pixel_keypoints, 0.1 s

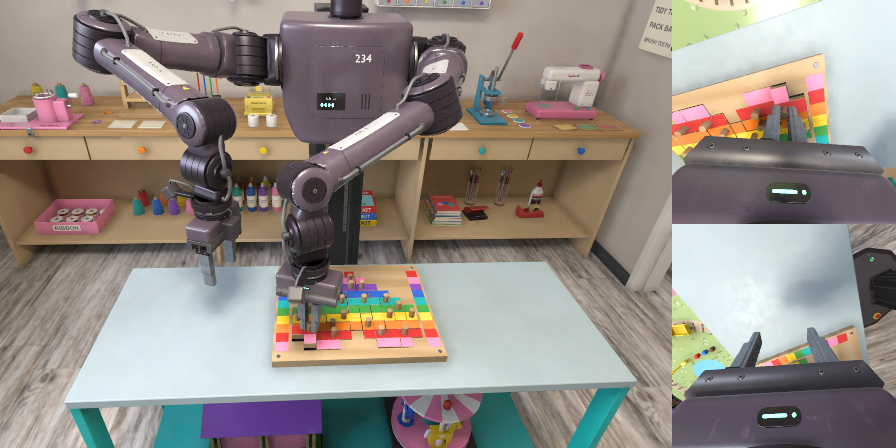R -220 82 845, -3 85 53, 29 -50 82, 66. L -49 186 832, -3 84 53, -96 -17 22, 10. Base. Camera 651, 3 -85 -53

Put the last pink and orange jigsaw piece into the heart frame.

L473576504468648503478651505 B500500500
